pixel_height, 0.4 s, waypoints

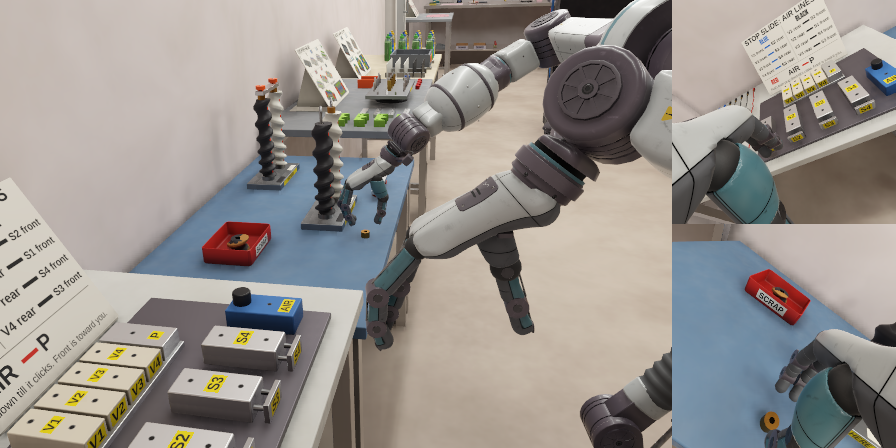R 56 606 1424, 1 100 0, -99 1 12, 47, tips 21 24 153, 34 91 155, 9 91 155. L 108 335 504, 0 100 0, 100 0 0, 119, tips 22 14 152, 30 -130 154, 6 -130 154. Base. Camera 664, -1 40 92, 100 4 0

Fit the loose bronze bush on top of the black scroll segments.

R364219049500500500495t500502500i500498500m500498499 B500500500
